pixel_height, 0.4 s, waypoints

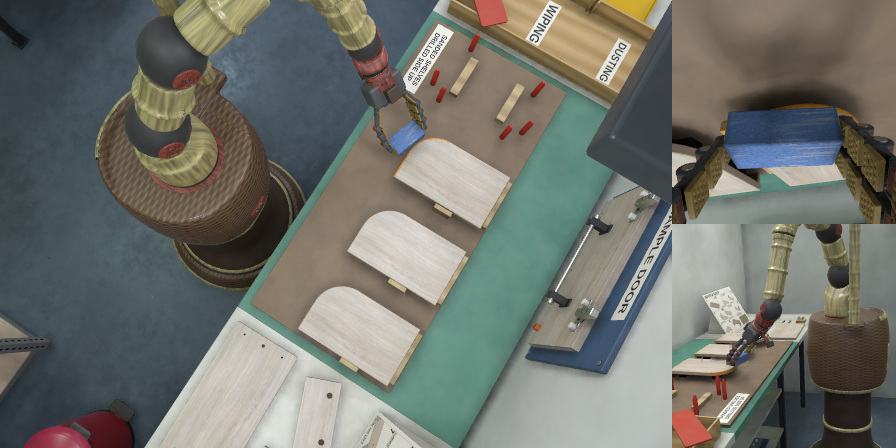R 169 1309 476, 41 76 -50, 77 0 63, 89. Base. Camera 1417, 0 98 18, 100 0 0

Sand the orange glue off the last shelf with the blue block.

R412126069501490500487 B500500500
